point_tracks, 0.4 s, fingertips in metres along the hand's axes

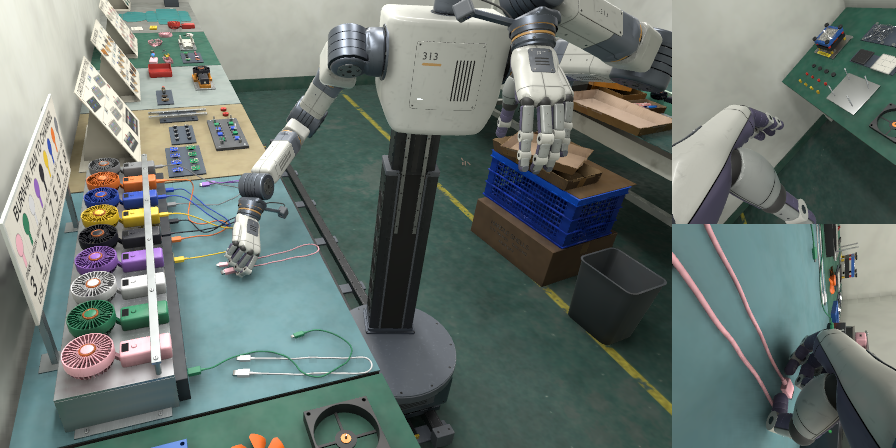R -258 116 1263, -58 79 19, 45 50 -74, 13, tips 17 27 106, 17 66 107, 6 44 74, -10 40 66, -22 39 59. L 263 -115 747, -5 84 54, -4 -54 84, 96, tips 15 12 123, 21 -106 124, 4 -106 125, -13 -107 122, -28 -104 102. Base. Camera 791, 5 -84 -54
0: (257.7, 231.5, 1.241)
1: (229.3, 266.0, 1.275)
2: (233.2, 273.4, 1.251)
3 thumb: (0.017, 0.027, 0.106)
4 index: (0.017, 0.066, 0.107)
5 middle: (0.006, 0.044, 0.074)
6 ring: (-0.010, 0.040, 0.066)
7 little: (-0.022, 0.039, 0.059)
10: (534.8, 62.5, 0.682)
11: (500.9, 129.7, 0.796)
12: (527.7, 162.3, 0.698)
13 thumb: (0.015, 0.012, 0.123)
14 index: (0.021, -0.106, 0.124)
15 middle: (0.004, -0.106, 0.125)
16 ring: (-0.013, -0.107, 0.122)
17 little: (-0.028, -0.104, 0.102)
base: (0.000, 0.000, 0.000)

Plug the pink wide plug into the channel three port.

0: (255.1, 233.7, 1.236)
1: (226.6, 268.2, 1.271)
2: (230.5, 275.9, 1.246)
4 index: (0.017, 0.067, 0.108)
7 little: (-0.021, 0.039, 0.059)
10: (534.3, 62.8, 0.682)
11: (500.6, 130.0, 0.796)
12: (527.4, 162.6, 0.698)
